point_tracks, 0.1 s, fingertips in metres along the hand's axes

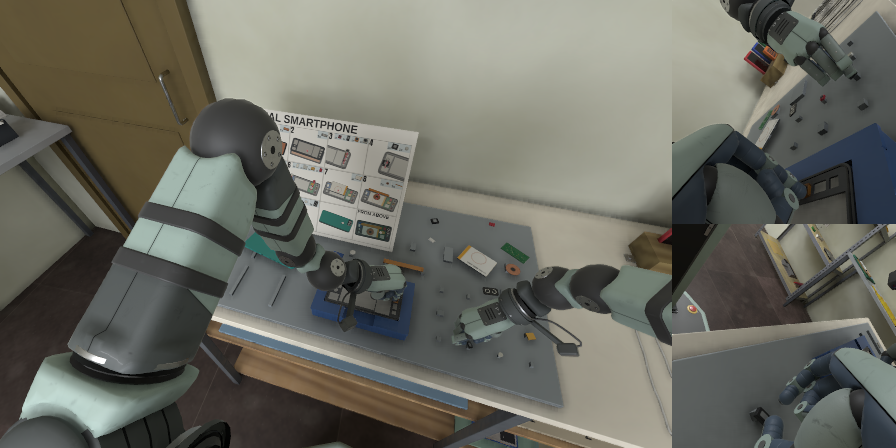R 269 239 611, -1 66 75, -99 8 -9, 6, tips 15 26 90, 15 53 91, 6 37 62, -9 34 55. L 126 158 648, 28 58 76, -93 37 6, 0, tips 18 -37 67, 15 -39 104, 5 -36 62, -8 -33 56. Base. Head 22 48. Camera 644, 0 -67 -74
0: (491.1, 315.2, 0.521)
1: (473.2, 339.8, 0.612)
2: (461.2, 341.3, 0.609)
3 thumb: (0.015, 0.026, 0.090)
4 index: (0.015, 0.053, 0.091)
5 middle: (0.006, 0.037, 0.062)
6 ring: (-0.009, 0.034, 0.055)
10: (384.4, 270.2, 0.556)
11: (388.9, 297.7, 0.648)
12: (397.6, 294.3, 0.647)
13 thumb: (0.018, -0.037, 0.067)
14 index: (0.015, -0.039, 0.104)
15 middle: (0.005, -0.036, 0.062)
16 ring: (-0.008, -0.033, 0.056)
base: (0.000, 0.000, 0.000)
head: (0.380, 0.835)

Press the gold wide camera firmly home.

0: (491.1, 314.9, 0.521)
1: (473.2, 339.6, 0.612)
2: (461.2, 341.1, 0.610)
3 thumb: (0.015, 0.027, 0.090)
10: (383.4, 273.8, 0.565)
11: (387.3, 300.6, 0.657)
12: (395.9, 297.4, 0.656)
13 thumb: (0.018, -0.037, 0.068)
14 index: (0.014, -0.040, 0.105)
